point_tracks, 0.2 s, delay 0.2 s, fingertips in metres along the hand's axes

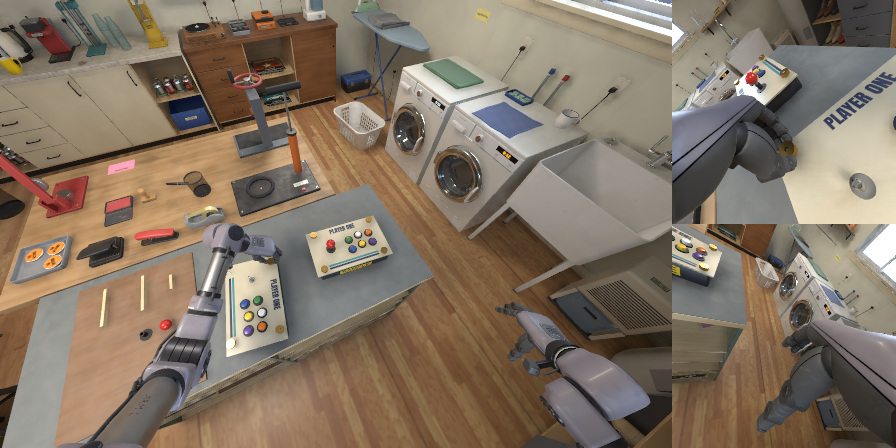R 459 290 600, 0 54 84, 20 -82 53, 96, tips 15 -12 123, 26 105 124, 5 106 125, -16 106 122, -40 102 103. L -246 138 839, 0 53 85, -98 15 -10, 17, tips 15 -30 124, 22 -63 125, 5 -60 125, -12 -43 56, -28 -41 51. Base. Head 11 57. Camera 855, 0 -54 -84
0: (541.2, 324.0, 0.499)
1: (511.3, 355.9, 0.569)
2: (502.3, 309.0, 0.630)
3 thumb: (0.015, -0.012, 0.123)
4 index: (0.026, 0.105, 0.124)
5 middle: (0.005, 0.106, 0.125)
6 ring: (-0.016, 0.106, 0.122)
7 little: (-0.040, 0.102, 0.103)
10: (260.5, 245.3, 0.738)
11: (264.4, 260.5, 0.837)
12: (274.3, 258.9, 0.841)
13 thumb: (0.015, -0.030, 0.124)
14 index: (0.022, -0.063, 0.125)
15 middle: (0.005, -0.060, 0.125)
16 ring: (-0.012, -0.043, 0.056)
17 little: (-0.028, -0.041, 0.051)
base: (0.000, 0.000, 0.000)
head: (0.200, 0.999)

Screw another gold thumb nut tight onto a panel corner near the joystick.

0: (541.5, 324.3, 0.498)
1: (511.5, 356.2, 0.569)
2: (502.4, 309.2, 0.630)
10: (260.3, 245.7, 0.739)
11: (267.4, 258.4, 0.844)
12: (271.2, 262.0, 0.836)
13 thumb: (0.019, -0.055, 0.114)
14 index: (0.021, -0.045, 0.119)
15 middle: (0.005, -0.050, 0.120)
16 ring: (-0.012, -0.044, 0.056)
head: (0.197, 1.000)
